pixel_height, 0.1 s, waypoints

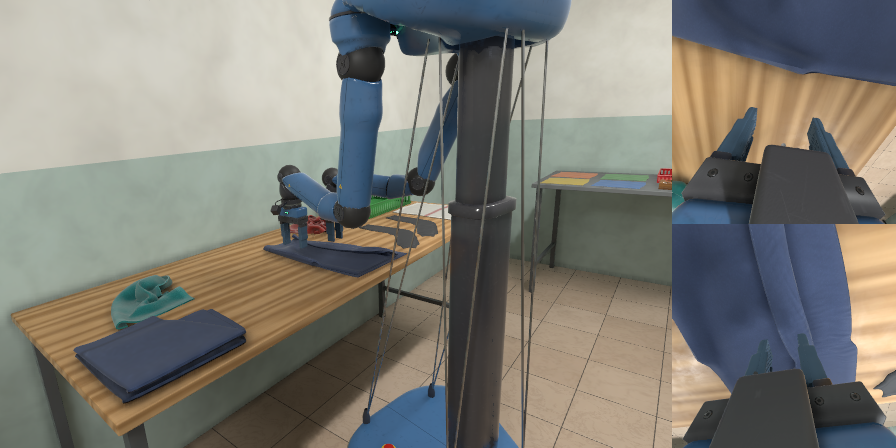R -25 439 1467, 0 100 0, 64 0 76, 36. L -160 404 1305, 0 100 0, 77 0 -64, 69. Base. Camera 505, -1 26 97, 100 5 0

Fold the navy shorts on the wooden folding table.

R335238060499500500500 L294241102 B501500500
